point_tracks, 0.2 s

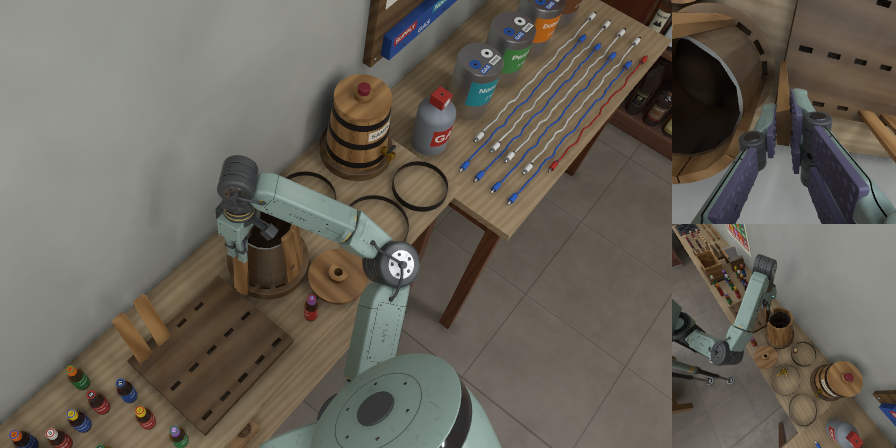R -207 55 1443, -10 56 82, -46 70 -54, 10. Base. Camera 1496, 6 -50 -86
0: (238.2, 217.0, 1.345)
1: (243.0, 243.7, 1.451)
2: (235.6, 253.6, 1.435)
base: (0.000, 0.000, 0.000)

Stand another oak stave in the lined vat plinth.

0: (240.3, 215.8, 1.346)
1: (244.1, 244.2, 1.450)
2: (239.2, 250.9, 1.439)
